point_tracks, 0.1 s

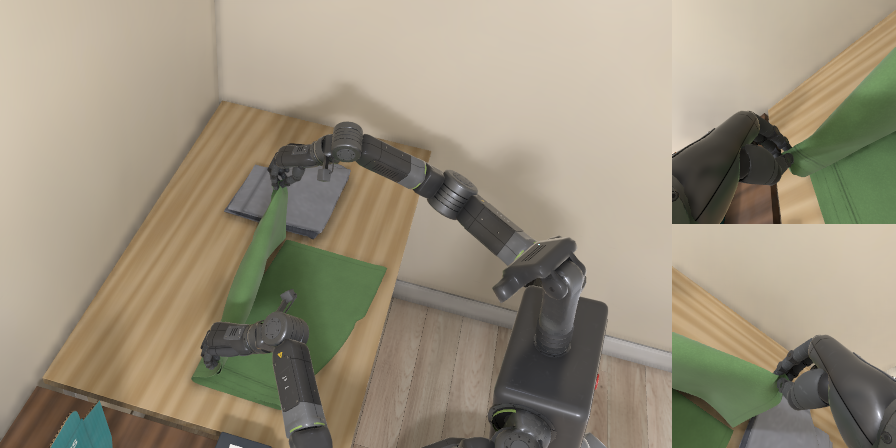R -130 -95 1699, -28 61 74, -92 -38 -4, 0, tips 14 49 121, 24 58 126, 5 59 127, -12 49 121, -28 51 109. L -246 277 1494, -29 61 74, 92 38 4, 0, tips 18 -48 121, 21 -61 126, 4 -52 123, -12 -51 122, -28 -53 109. Base. Camera 1424, 9 -68 -73
0: (293.2, 150.0, 1.610)
1: (285.2, 185.5, 1.699)
2: (277.6, 182.3, 1.699)
3: (0.014, 0.049, 0.121)
4: (0.024, 0.058, 0.126)
5: (0.005, 0.059, 0.127)
6: (-0.012, 0.049, 0.121)
7: (-0.028, 0.051, 0.109)
10: (230.0, 324.1, 1.406)
11: (224.6, 354.2, 1.495)
12: (215.9, 350.6, 1.494)
13: (0.018, -0.048, 0.121)
14: (0.021, -0.061, 0.126)
15: (0.004, -0.052, 0.123)
16: (-0.012, -0.051, 0.122)
17: (-0.028, -0.053, 0.109)
base: (0.000, 0.000, 0.000)

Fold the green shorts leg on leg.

0: (300.9, 156.2, 1.619)
1: (291.4, 190.7, 1.708)
2: (283.9, 187.4, 1.707)
3: (0.020, 0.078, 0.101)
4: (0.020, 0.033, 0.114)
5: (0.005, 0.043, 0.119)
7: (-0.028, 0.052, 0.109)
10: (235.4, 327.1, 1.409)
11: (228.4, 356.5, 1.498)
12: (219.8, 352.9, 1.497)
13: (0.021, -0.080, 0.100)
14: (0.020, -0.033, 0.114)
15: (0.005, -0.045, 0.120)
17: (-0.027, -0.054, 0.109)
